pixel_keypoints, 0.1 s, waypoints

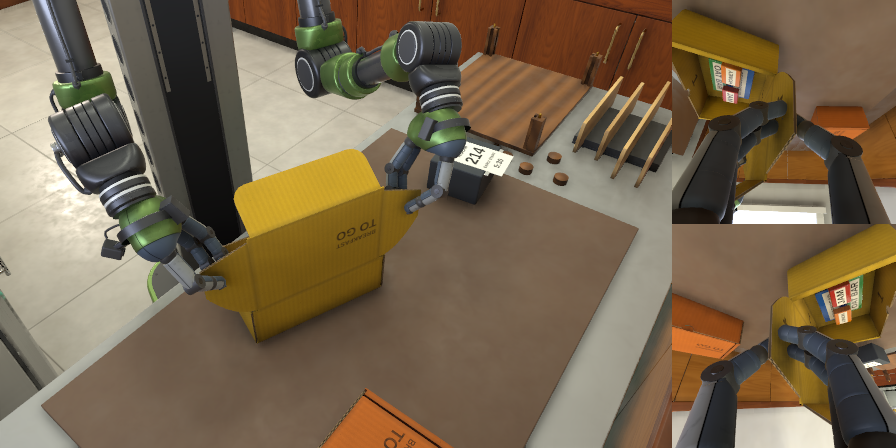R -160 69 717, 54 58 61, -12 -66 74, 0, tips 0 -10 144, 12 3 144, -12 9 146. L 111 -32 825, -35 89 28, 73 45 -52, 0, tips 0 7 144, 12 -5 145, -12 -12 146. Base. Camera 733, 0 -73 -68

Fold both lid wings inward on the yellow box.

R317466547377564524381549523t500519490i500488494m500482491 L580342529566457519555453515t500480489i500515492m500518492 B500500500
